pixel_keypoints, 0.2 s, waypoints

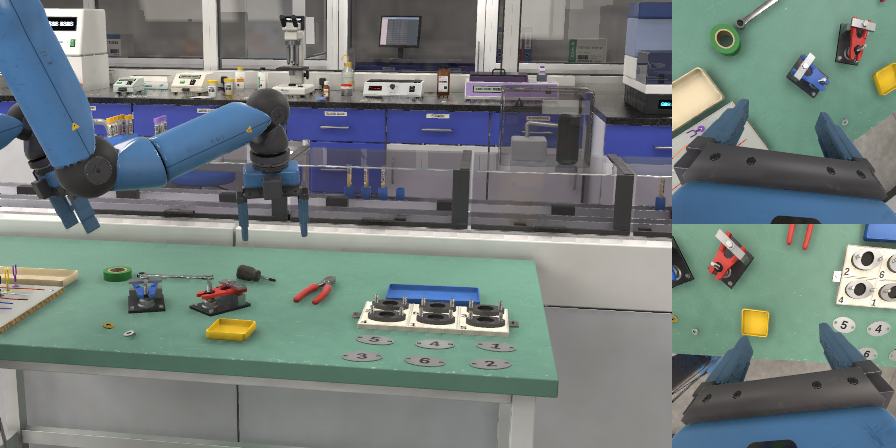R -110 10 1635, 2 90 43, 99 -7 8, 94. L -507 -2 1809, 35 86 37, 62 8 -78, 94. Camera 572, 1 -97 -22

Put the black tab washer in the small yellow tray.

R434414500417509501458505499
